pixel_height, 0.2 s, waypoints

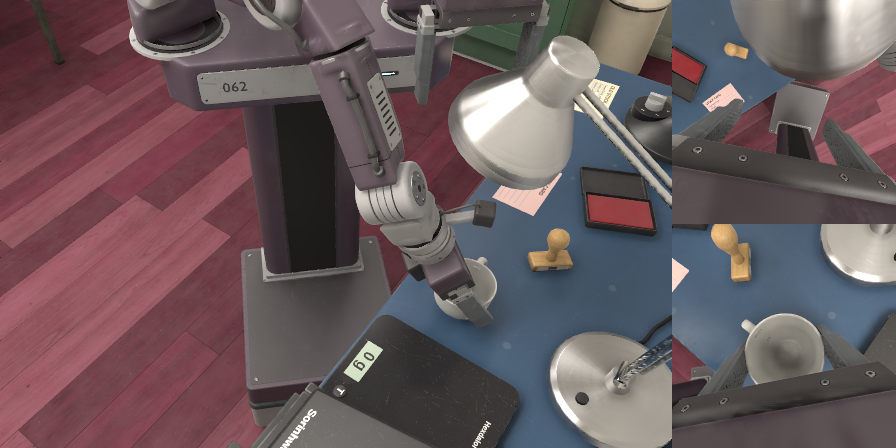R 186 707 505, 49 87 11, 21 1 -98, 87. L 162 440 621, 0 100 0, -99 0 -14, 110. Camera 746, -1 74 67, 100 1 0

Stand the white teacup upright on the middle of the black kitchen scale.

R470284059499503499490 L469086306500500500500
